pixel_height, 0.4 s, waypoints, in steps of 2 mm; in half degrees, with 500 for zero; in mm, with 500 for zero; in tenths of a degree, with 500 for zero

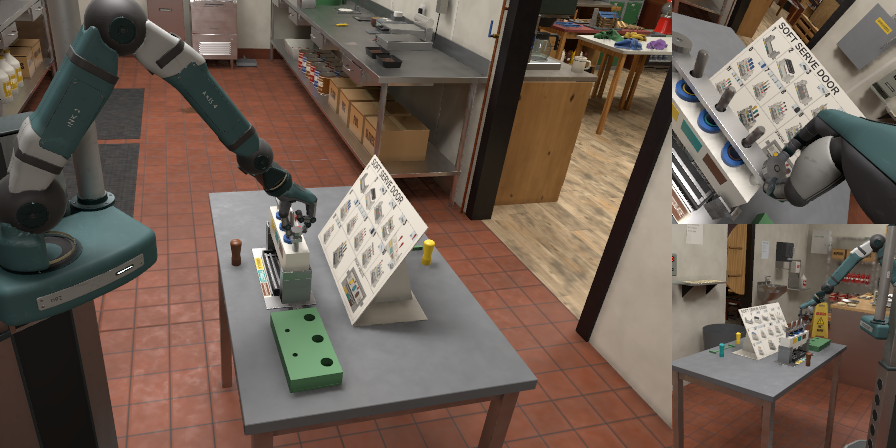R -42 659 1149, 0 100 0, 87 0 49, 14, tips 14 25 124, 15 64 125, 6 44 70. Base. Camera 1714, 4 49 87, 100 -7 0

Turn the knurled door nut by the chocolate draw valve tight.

R297228527500500500507t496495500i505504500m500500499 B500500500
